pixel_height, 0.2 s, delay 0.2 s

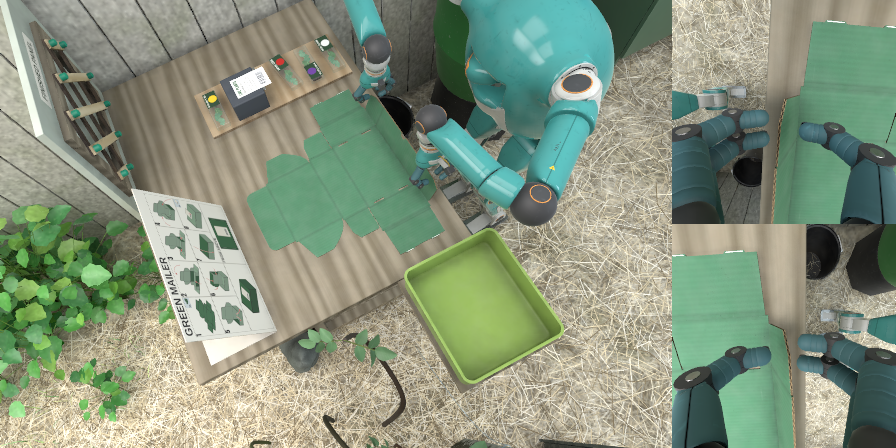R -16 1180 914, -7 98 16, 89 -1 45, 24, tips 0 -21 129, 12 21 130, -12 20 130. L 139 1181 618, 8 98 -16, -88 0 -48, 27, tips 0 23 129, 12 -22 130, -12 -21 130. Base. Camera 1254, -10 92 39, 99 11 0

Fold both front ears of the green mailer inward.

R372099053500501500490t500503501i500493501m500493500 L432183051500499500488t500494500i500508500m500508500 B500500500
